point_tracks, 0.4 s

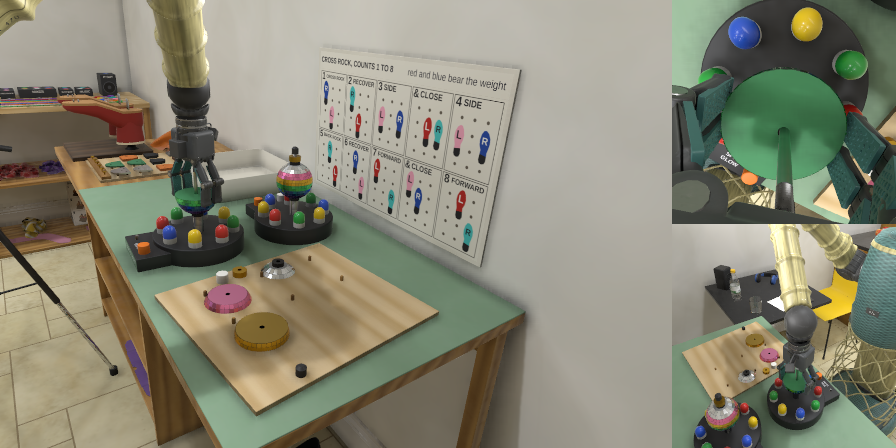R -313 -66 1018, -6 92 40, 81 28 -52, 88. Camera 1305, 5 -92 -39
0: (191.9, 140.7, 0.970)
1: (180.6, 187.9, 1.046)
2: (211.6, 199.5, 0.990)

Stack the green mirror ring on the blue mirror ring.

0: (192.0, 140.8, 0.970)
1: (178.1, 187.0, 1.051)
2: (214.6, 200.7, 0.985)
